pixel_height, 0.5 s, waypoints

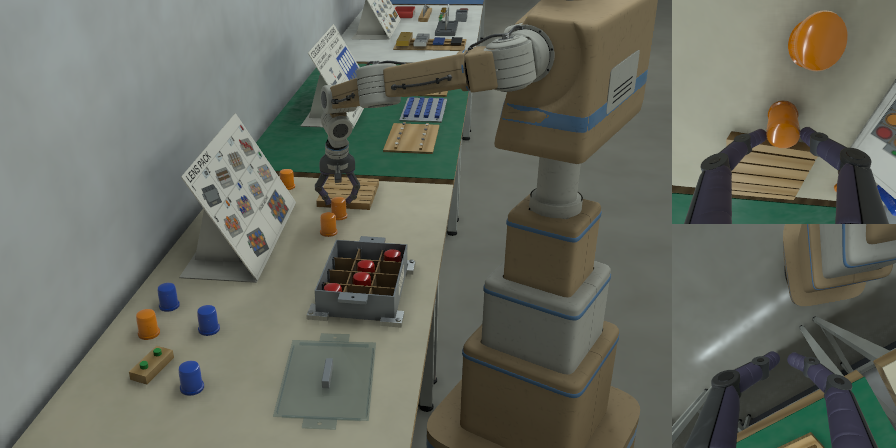R 508 837 2110, -1 100 -1, -75 -1 -66, 8, tips 0 -13 146, 0 12 146. L -28 880 1837, -2 98 21, -100 -1 -6, 38, tips 0 27 147, 0 -28 147. Base. Camera 933, -2 46 89, 100 4 0

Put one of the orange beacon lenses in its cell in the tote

R518139095500500500501i500500500 L337192070500500500485t500498500i500503500
